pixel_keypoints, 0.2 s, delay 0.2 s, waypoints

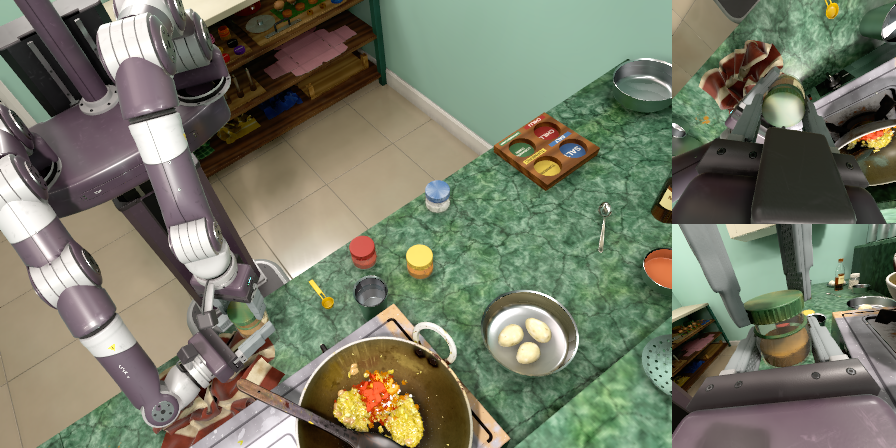R -152 177 980, 71 -62 32, 68 52 -52, 63. L -170 152 937, 16 59 79, 96 9 -26, 57. Base. Camera 1050, -16 -58 -80

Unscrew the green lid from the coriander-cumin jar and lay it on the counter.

R370705500408621497431657502 L382568488422622490388615488 B500500500
